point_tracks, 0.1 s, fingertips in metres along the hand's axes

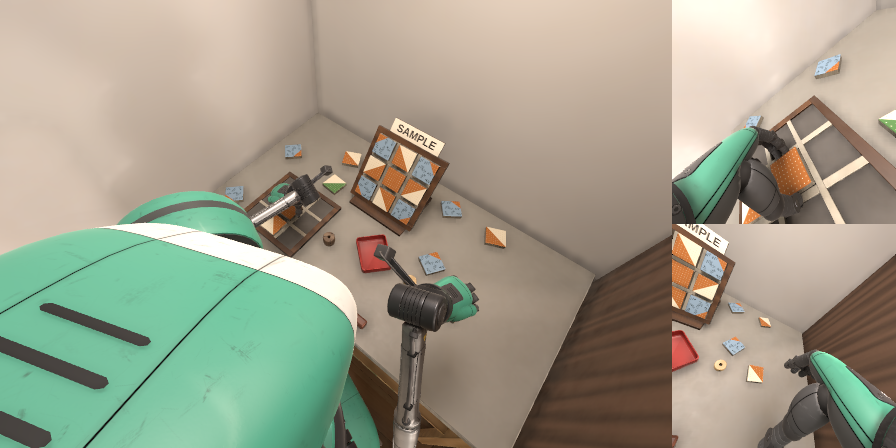R 196 163 660, 1 53 85, 87 -42 26, 96, tips 15 -12 123, 21 106 124, 4 106 125, -13 107 122, -28 104 102. L -147 -51 1053, -1 53 85, 76 56 -34, 57, tips 16 -11 124, 24 -83 125, 7 -83 126, -10 -43 56, -22 -42 51. Base. Camera 890, -1 -53 -85
0: (451.5, 281.9, 0.558)
1: (410.3, 320.0, 0.645)
2: (456.6, 291.2, 0.675)
3 thumb: (0.015, -0.012, 0.123)
4 index: (0.021, 0.106, 0.124)
5 middle: (0.004, 0.106, 0.125)
6 ring: (-0.013, 0.107, 0.122)
7 little: (-0.028, 0.104, 0.102)
10: (283.6, 182.9, 0.951)
11: (297.2, 213.5, 1.040)
12: (279.8, 200.3, 1.066)
13 thumb: (0.016, -0.011, 0.124)
14 index: (0.024, -0.083, 0.125)
15 middle: (0.007, -0.083, 0.126)
16 ring: (-0.010, -0.043, 0.056)
17 little: (-0.022, -0.042, 0.051)
base: (0.000, 0.000, 0.000)

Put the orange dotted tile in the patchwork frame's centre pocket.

10: (283.5, 182.5, 0.950)
11: (297.5, 213.5, 1.038)
12: (279.4, 199.7, 1.065)
13 thumb: (0.016, -0.009, 0.124)
14 index: (0.024, -0.085, 0.125)
15 middle: (0.007, -0.085, 0.125)
17 little: (-0.021, -0.042, 0.051)
